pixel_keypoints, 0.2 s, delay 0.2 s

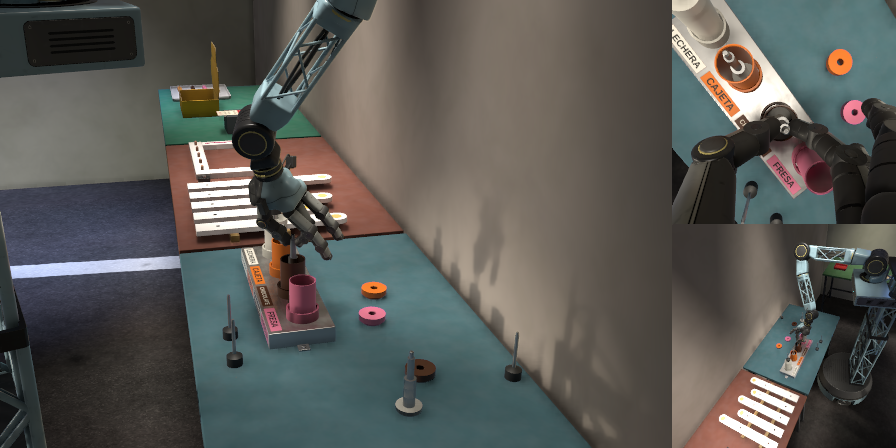R -95 30 1606, 22 75 63, 90 10 -42, 7, tips 0 -15 175, 30 95 176, 0 15 177, -30 94 176. Camera 1576, 1 -93 -37

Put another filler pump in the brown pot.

R441470505451532504460534506t500512495i500500500m500483492r500500500
